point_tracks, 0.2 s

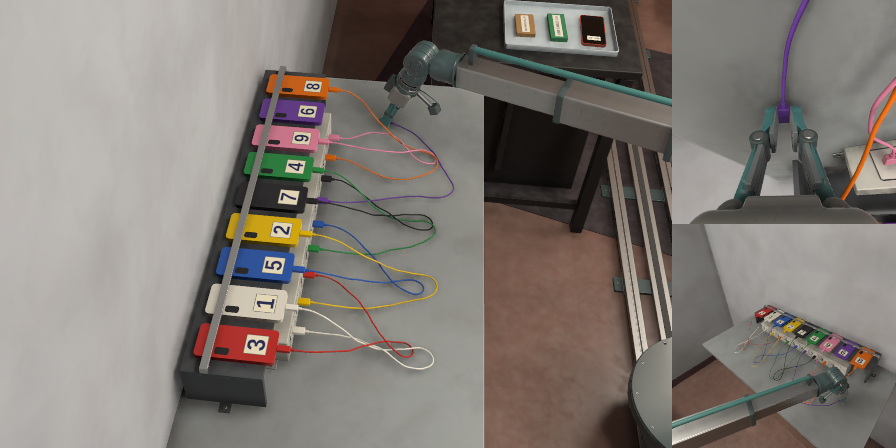R 138 -281 2137, -31 50 81, -46 66 -59, 12. Base. Camera 1434, 0 -66 -75
0: (404.2, 87.2, 2.040)
1: (389.7, 112.8, 2.147)
2: (384.6, 119.9, 2.128)
base: (0.000, 0.000, 0.000)

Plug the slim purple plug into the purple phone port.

0: (404.7, 77.3, 2.018)
1: (388.9, 105.1, 2.120)
2: (385.8, 109.6, 2.108)
